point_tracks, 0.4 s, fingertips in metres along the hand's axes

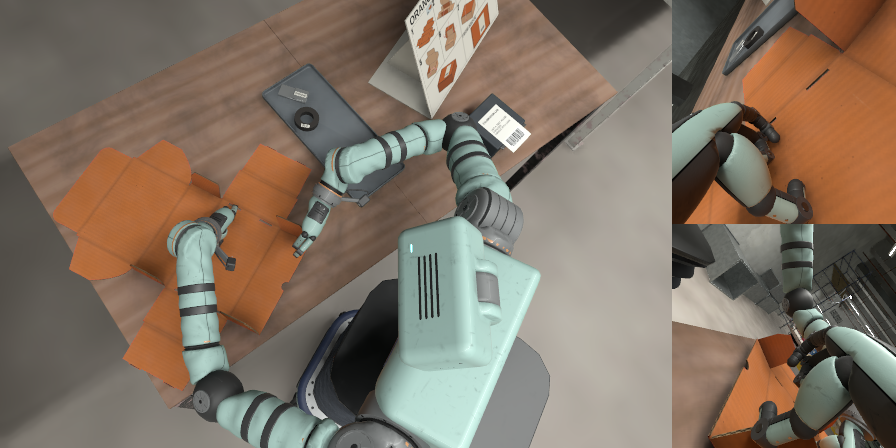R -78 49 1160, -46 60 65, -29 60 -75, 29, tips 15 11 91, 13 68 92, 5 37 62. L -250 16 1226, -11 34 94, -34 87 -35, 29, tips 12 -11 90, 13 -68 91, 5 -37 63. Base. Camera 1179, 12 -34 -93
0: (323.5, 211.2, 1.082)
1: (302.8, 238.4, 1.179)
2: (295.0, 252.7, 1.142)
3 thumb: (0.015, 0.011, 0.091)
4 index: (0.013, 0.068, 0.092)
5 middle: (0.005, 0.037, 0.062)
10: (221.0, 211.3, 1.114)
11: (221.1, 239.4, 1.217)
12: (230.0, 220.7, 1.235)
13 thumb: (0.012, -0.011, 0.090)
14 index: (0.013, -0.068, 0.091)
15 middle: (0.005, -0.037, 0.063)
base: (0.000, 0.000, 0.000)

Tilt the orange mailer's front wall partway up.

0: (297.3, 192.5, 1.062)
1: (278.3, 221.7, 1.159)
2: (269.6, 235.7, 1.122)
3 thumb: (0.011, 0.010, 0.091)
4 index: (0.013, 0.068, 0.091)
5 middle: (0.005, 0.037, 0.063)
10: (220.9, 212.6, 1.121)
11: (221.1, 240.8, 1.224)
12: (230.1, 221.9, 1.242)
13 thumb: (0.013, -0.010, 0.091)
15 middle: (0.005, -0.036, 0.063)
